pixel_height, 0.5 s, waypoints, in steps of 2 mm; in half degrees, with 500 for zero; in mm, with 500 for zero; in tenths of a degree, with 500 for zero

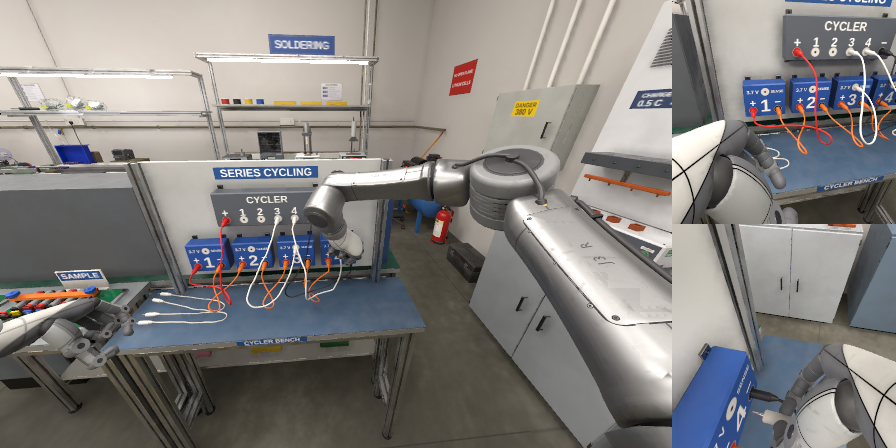R 12 390 574, -32 83 46, 93 36 -1, 0, tips 18 42 122, 19 62 122, 7 49 67, -11 46 60. L -389 377 274, 57 82 10, 17 0 -98, 11, tips 17 -31 122, 18 -70 123, 7 -47 80, -11 -43 71. Base. Camera 1339, 0 44 90, 100 0 0

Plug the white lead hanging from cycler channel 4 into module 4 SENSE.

R339253474503498497501t500513495i502486493m500500499r500501499 L123342481500500500499t500500500i500500500m500500500r500500500 B500500500
